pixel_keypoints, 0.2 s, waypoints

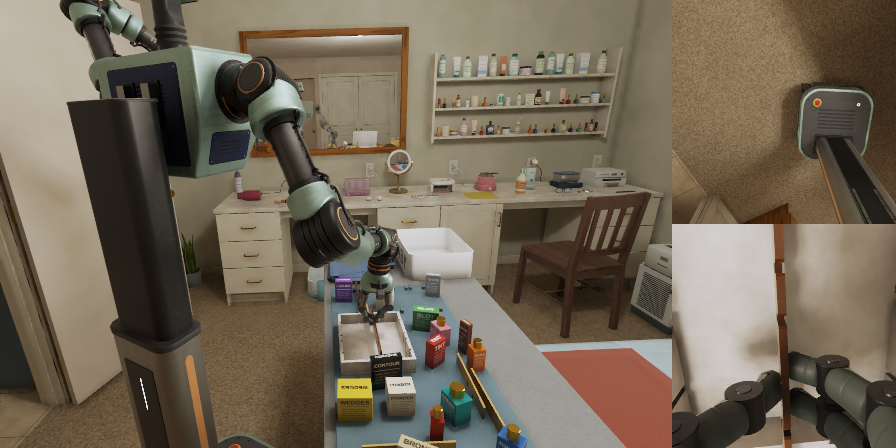R 106 262 1008, -5 94 34, -100 -3 -5, 0, tips 0 -7 144, 12 7 146, -12 7 146. L -472 -295 1281, 3 95 30, 87 12 -48, 126, tips 0 75 145, 12 -74 147, -12 -74 147. Base. Camera 633, -3 -95 -30

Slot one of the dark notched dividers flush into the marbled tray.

R540582506540640502533640502t500528482i500476486m500474485 L362322500382375500353374500 B500500500
